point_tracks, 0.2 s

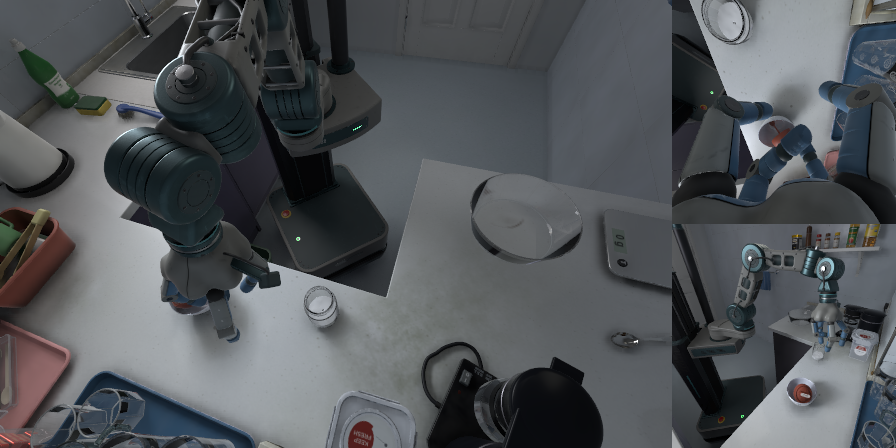R -178 107 490, -10 58 81, -93 23 -28, 51, tips 0 -33 158, 70 0 157, 0 37 157, 24 0 117. Camera 1450, -8 -52 -85
0: (204.6, 252.6, 0.392)
1: (245.8, 283.6, 0.499)
2: (199.9, 296.7, 0.480)
3: (0.000, -0.033, 0.158)
4: (0.070, 0.000, 0.157)
5: (0.000, 0.037, 0.157)
6: (0.024, 0.000, 0.117)

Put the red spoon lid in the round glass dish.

0: (188.7, 262.2, 0.408)
1: (226.5, 298.8, 0.508)
2: (183.1, 291.4, 0.503)
5: (0.000, 0.036, 0.157)
6: (0.025, 0.000, 0.112)
